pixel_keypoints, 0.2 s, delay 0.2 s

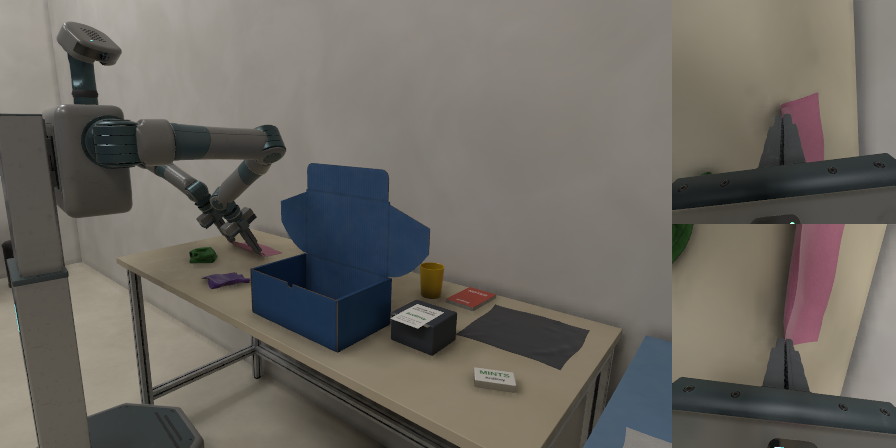R -309 101 1747, 40 75 53, 65 -64 42, 2. L -448 65 1905, 40 75 53, 64 -64 42, 2. Base. Camera 528, 0 -97 -23

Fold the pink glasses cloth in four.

R399513493417544498419541495 L375497494393525495391528498 B500500500
